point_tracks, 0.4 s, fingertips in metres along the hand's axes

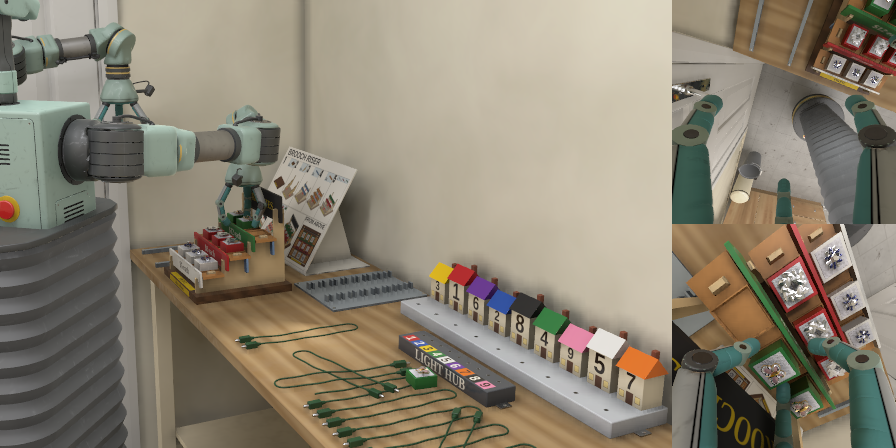R -231 -11 2176, -5 97 22, -82 -16 55, 63, tips 0 -39 146, 34 20 147, -36 20 146. L -535 -212 2190, -1 97 24, 97 6 -23, 142, tips 0 82 147, 71 -41 147, -71 -41 147. Base. Camera 666, 1 -97 -24
0: (243.0, 170.9, 2.149)
1: (254.8, 221.5, 2.153)
2: (229.3, 216.1, 2.199)
3 thumb: (0.000, -0.039, 0.146)
4 index: (0.034, 0.020, 0.147)
5 middle: (-0.036, 0.020, 0.146)
10: (117.9, 89.5, 2.161)
11: (150.4, 139.4, 2.171)
12: (90.9, 136.6, 2.208)
13 thumb: (0.000, 0.082, 0.147)
14 index: (0.071, -0.041, 0.147)
15 middle: (-0.071, -0.041, 0.147)
base: (0.000, 0.000, 0.000)

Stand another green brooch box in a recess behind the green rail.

0: (243.8, 155.6, 2.128)
1: (256.2, 206.8, 2.130)
2: (229.3, 201.5, 2.178)
3 thumb: (0.000, -0.039, 0.147)
4 index: (0.033, 0.019, 0.147)
5 middle: (-0.038, 0.023, 0.147)
10: (118.0, 89.6, 2.162)
11: (150.5, 139.5, 2.172)
12: (91.1, 136.8, 2.209)
